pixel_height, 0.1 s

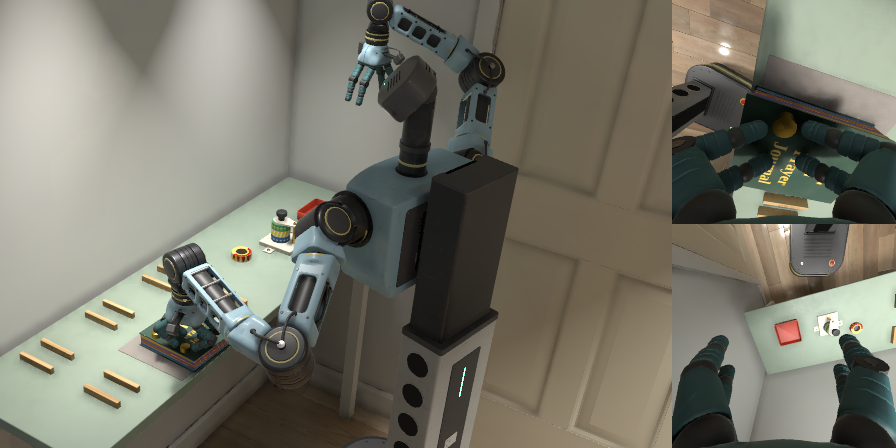R 147 688 1981, 0 100 0, -69 0 -72, 112, tips 19 -66 131, 19 66 131, -19 66 131, -19 -66 131. L -227 1073 1377, 2 100 8, -97 0 23, 28, tips 19 22 108, 19 -22 108, -19 -18 109, -19 19 109. Base. Camera 1104, 4 48 88, 100 -8 0

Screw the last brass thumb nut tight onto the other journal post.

R370092415500500500500t500500500i500500500m500500500r500500500 L185344033500470500496t500498500i500501500m500498501r500502500 B500500500
